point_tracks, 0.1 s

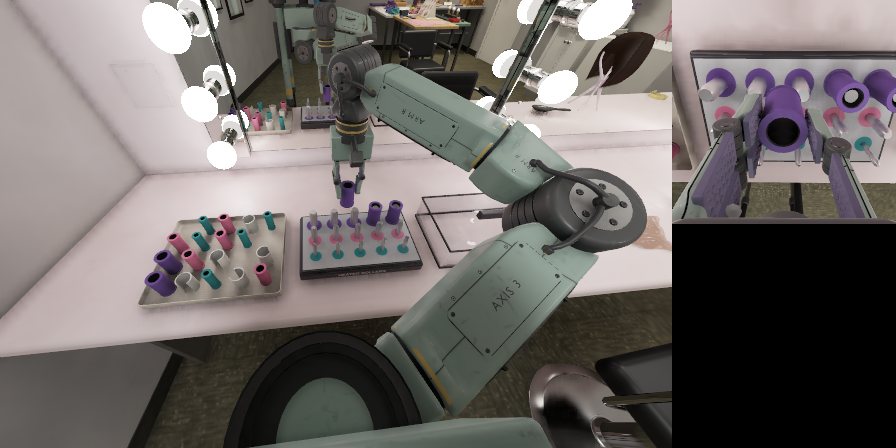R 30 -92 560, 0 65 76, 99 -7 7, 36. Base. Head -6 49. Camera 534, 0 -66 -75
0: (349.7, 141.6, 0.469)
1: (336.0, 186.9, 0.558)
2: (358.1, 185.5, 0.562)
base: (0.000, 0.000, 0.000)
head: (-0.099, 0.851)

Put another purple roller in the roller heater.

0: (358.8, 145.5, 0.477)
1: (344.8, 189.7, 0.566)
2: (365.2, 188.3, 0.569)
